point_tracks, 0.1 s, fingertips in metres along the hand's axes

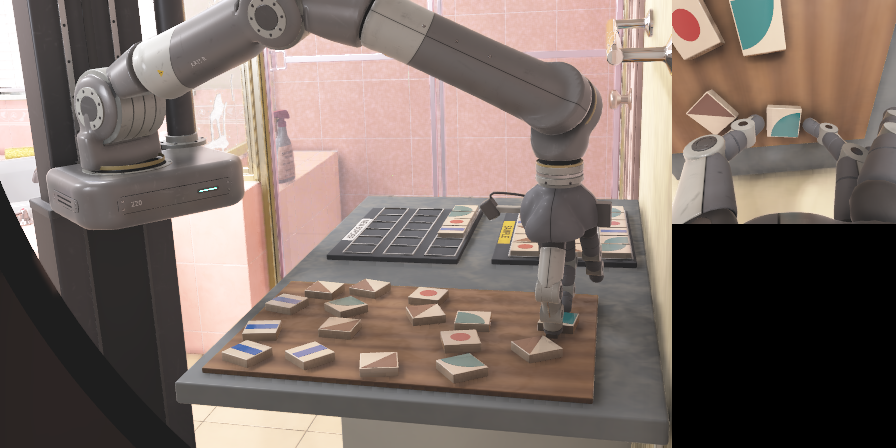R 299 114 1190, 7 96 28, 41 -28 87, 53, tips 0 -39 176, 30 125 157, 0 37 178, -30 122 160. Base. Camera 472, -6 -96 -26
0: (558.3, 222.4, 1.156)
1: (552.5, 318.4, 1.158)
2: (563.0, 298.5, 1.221)
3 thumb: (0.000, -0.039, 0.176)
4 index: (0.030, 0.125, 0.157)
5 middle: (0.000, 0.037, 0.178)
6 ring: (-0.030, 0.122, 0.160)
base: (0.000, 0.000, 0.000)

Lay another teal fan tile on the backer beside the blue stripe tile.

0: (558.3, 222.4, 1.156)
1: (553.2, 316.8, 1.163)
2: (562.3, 299.8, 1.217)
3 thumb: (0.000, -0.034, 0.176)
5 middle: (0.000, 0.031, 0.178)
6 ring: (-0.030, 0.125, 0.157)
